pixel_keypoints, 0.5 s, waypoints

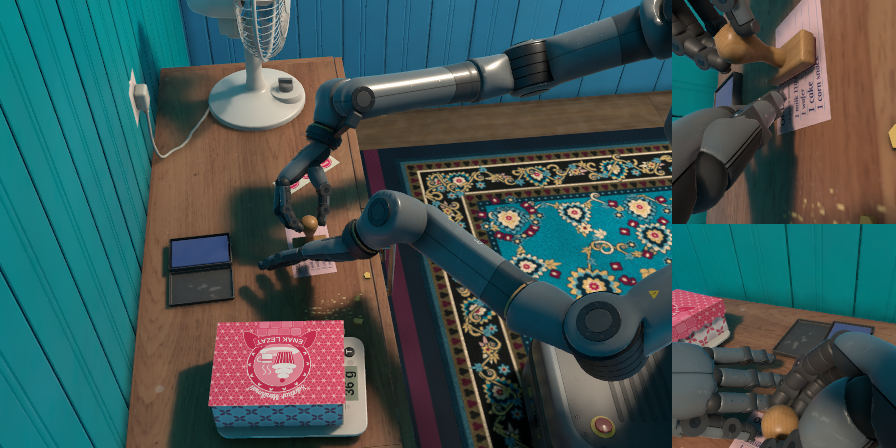R -46 -5 1303, 22 97 11, -95 24 -19, 24, tips 17 28 123, 25 68 124, 6 69 124, -14 63 121. L -32 122 1255, -25 91 33, 77 39 -50, 25, tips 58 -103 74, 33 -140 100, 6 -150 106, -22 -144 97. Camera 1616, -1 -68 -73

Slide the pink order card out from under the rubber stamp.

R457392499481489498465496500t502511497i499491498m500495499r500498500 L498516505490621506470603506t500500500i501497496m500497496r500500500
